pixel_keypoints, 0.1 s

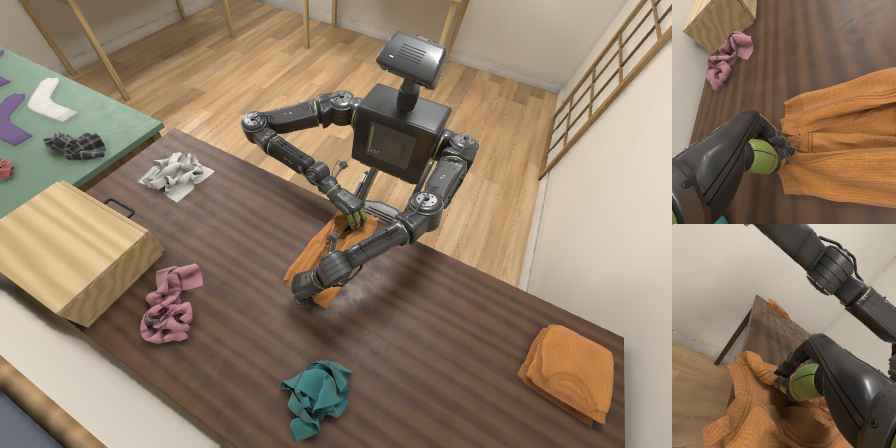R 85 -7 1037, 34 76 56, 68 21 -70, 0, tips 14 38 124, 21 50 125, 6 50 125, -13 48 122, -27 50 110. L -71 202 893, 16 57 81, 98 -1 -18, 0, tips 13 -45 123, 22 -47 125, 4 -51 127, -12 -48 122, -28 -50 110. Base. Camera 886, 5 -56 -83

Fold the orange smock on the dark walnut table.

R513453500519494506528497495t501485500i500519501m499521501r499522500l499524500 L465573500481599498470599501t502521501i500478501m500483500r499477501l499474500 B500500500
